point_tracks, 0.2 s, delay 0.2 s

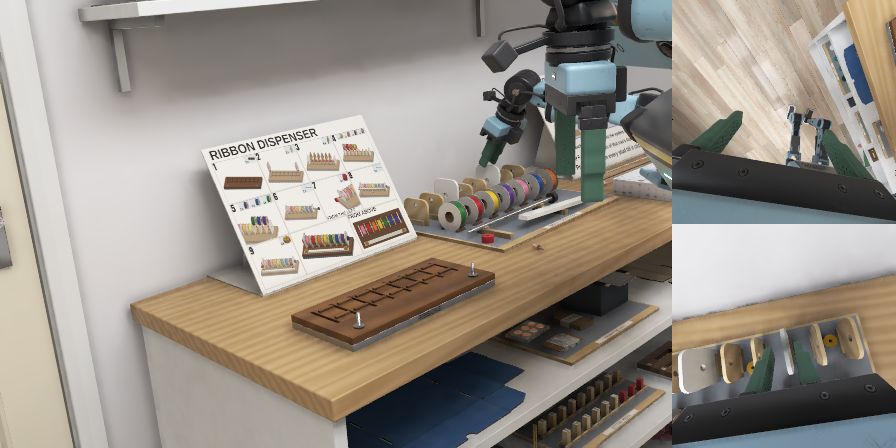R 376 -158 1947, -26 76 59, 72 -25 64, 28. L 256 -51 834, 8 96 28, 6 -28 96, 110. Base. Camera 523, -8 -96 -28
0: (506.6, 118.1, 1.876)
1: (481.7, 160.9, 1.932)
2: (493.4, 157.0, 1.963)
10: (577.0, 59.8, 0.801)
11: (563.7, 162.2, 0.896)
12: (592.4, 189.9, 0.772)
base: (0.000, 0.000, 0.000)

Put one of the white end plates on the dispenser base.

0: (507.5, 131.0, 1.885)
1: (482.6, 173.2, 1.941)
2: (494.3, 169.1, 1.972)
10: (576.9, 59.8, 0.801)
11: (563.6, 162.3, 0.896)
12: (592.2, 189.9, 0.772)
